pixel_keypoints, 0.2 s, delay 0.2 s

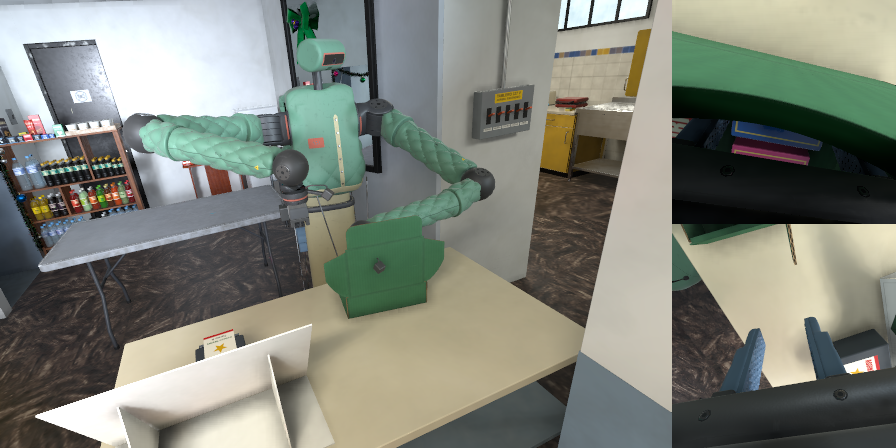R -90 51 957, 10 91 41, 20 39 -90, 39. L 106 232 1099, 13 96 25, -98 17 -14, 84. Base. Camera 676, -10 -91 -39

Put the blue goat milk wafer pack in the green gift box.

R458465500464520500467534500 L529559501515618501550607502 B500500500
